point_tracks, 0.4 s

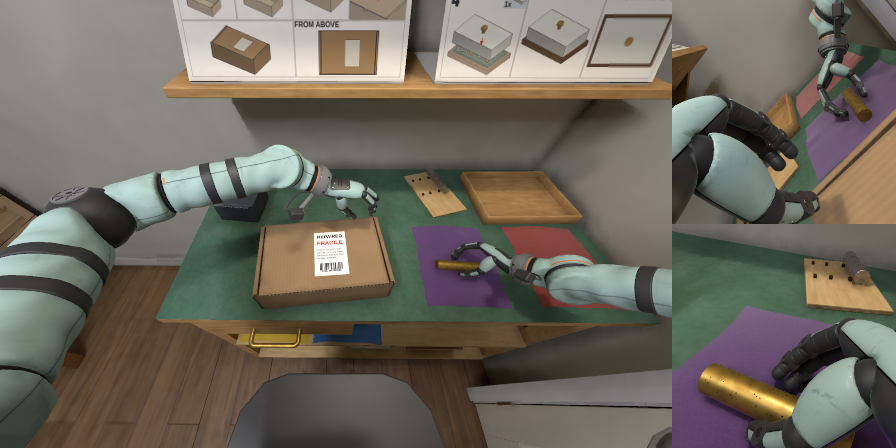R 318 103 578, -64 46 61, 2 -79 62, 36, tips 12 15 104, 18 63 105, 4 64 105. L 60 -25 520, 39 56 73, -92 27 29, 29, tips 12 -19 104, 18 -60 105, 3 -60 105. Base. Head 0 43. Camera 538, 0 -62 -79
0: (510.4, 244.1, 0.504)
1: (461.8, 272.9, 0.561)
2: (454.9, 253.4, 0.595)
3: (0.012, 0.015, 0.104)
4: (0.018, 0.063, 0.105)
5: (0.004, 0.064, 0.105)
10: (341.8, 175.3, 0.432)
11: (351.0, 215.0, 0.527)
12: (371.0, 209.1, 0.513)
13: (0.012, -0.019, 0.104)
14: (0.018, -0.060, 0.105)
15: (0.003, -0.060, 0.105)
base: (0.000, 0.000, 0.000)
head: (-0.002, 0.751)

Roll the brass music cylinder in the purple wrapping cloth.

0: (512.4, 242.8, 0.499)
1: (463.2, 272.4, 0.555)
2: (456.0, 252.1, 0.590)
3: (0.012, 0.014, 0.104)
4: (0.018, 0.064, 0.105)
5: (0.004, 0.065, 0.105)
10: (341.6, 175.3, 0.432)
11: (350.9, 215.0, 0.527)
12: (370.9, 209.0, 0.513)
13: (0.013, -0.019, 0.104)
14: (0.018, -0.059, 0.105)
head: (-0.003, 0.751)
